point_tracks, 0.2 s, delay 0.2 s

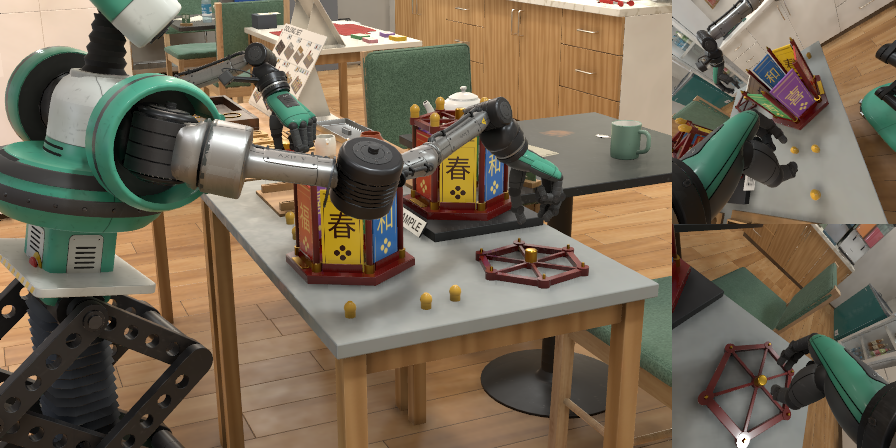R 354 -17 1704, 3 95 31, 93 -14 33, 31, tips 15 24 124, 24 71 125, 6 70 125, -9 40 66, -21 39 59. L -93 -128 1913, 3 95 32, -65 -23 73, 20, tips 15 -23 124, 15 -71 126, 6 -44 74, -10 -41 66, -22 -39 60. Base. Camera 1398, -3 -95 -32
0: (534.2, 148.8, 1.666)
1: (519.5, 215.7, 1.696)
2: (544.1, 211.8, 1.713)
3: (0.015, 0.024, 0.124)
4: (0.024, 0.071, 0.125)
5: (0.006, 0.070, 0.125)
6: (-0.009, 0.040, 0.066)
7: (-0.021, 0.039, 0.059)
10: (286.5, 101.0, 1.875)
11: (283.0, 158.0, 1.927)
12: (295.1, 161.5, 1.898)
13: (0.015, -0.023, 0.124)
14: (0.015, -0.071, 0.126)
15: (0.006, -0.044, 0.074)
16: (-0.010, -0.041, 0.066)
17: (-0.022, -0.039, 0.060)
base: (0.000, 0.000, 0.000)

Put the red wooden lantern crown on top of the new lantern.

0: (533.7, 159.6, 1.677)
1: (518.7, 225.9, 1.707)
2: (544.4, 221.6, 1.725)
3: (0.015, 0.023, 0.125)
4: (0.024, 0.072, 0.125)
5: (0.006, 0.072, 0.125)
6: (-0.010, 0.040, 0.066)
7: (-0.021, 0.039, 0.060)
10: (286.4, 101.1, 1.875)
11: (282.8, 158.1, 1.927)
12: (295.0, 161.7, 1.898)
13: (0.015, -0.022, 0.124)
14: (0.015, -0.071, 0.125)
16: (-0.010, -0.041, 0.065)
17: (-0.021, -0.039, 0.060)
